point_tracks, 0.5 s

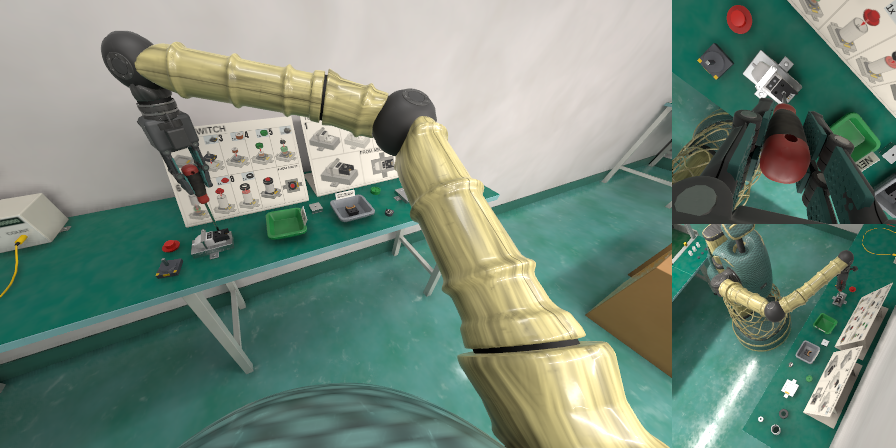R -340 -104 540, 2 76 65, 68 -49 54, 31. Head -6 41. Camera 496, 0 -75 -66
0: (168.5, 128.3, 0.461)
1: (182.7, 183.9, 0.526)
2: (204.3, 175.8, 0.553)
head: (-0.105, 0.717)

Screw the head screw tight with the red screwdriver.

0: (168.5, 128.6, 0.461)
1: (191.1, 182.0, 0.533)
2: (196.7, 177.8, 0.547)
head: (-0.102, 0.716)
